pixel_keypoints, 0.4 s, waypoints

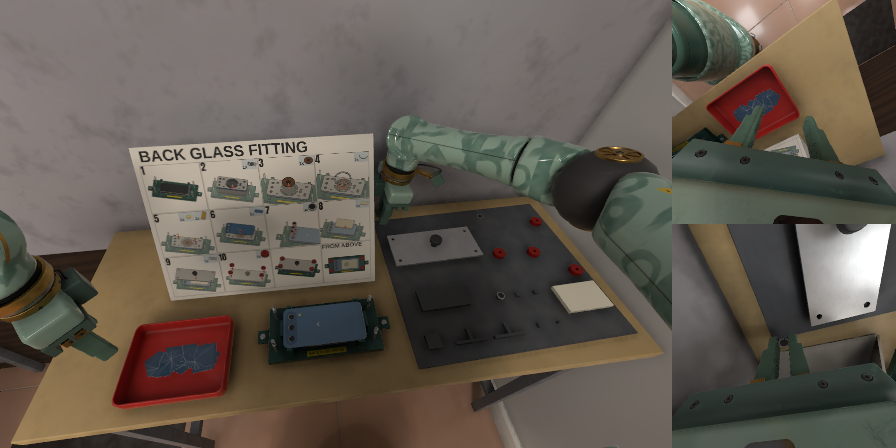R 111 -19 686, -12 66 74, 11 75 -65, 14. L -347 162 415, 0 67 74, -79 -46 41, 56. Base. Head -7 49. Camera 547, 0 -66 -75

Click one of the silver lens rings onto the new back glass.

R582445331562503353566518355 L193607497249642499272692498 B500500500
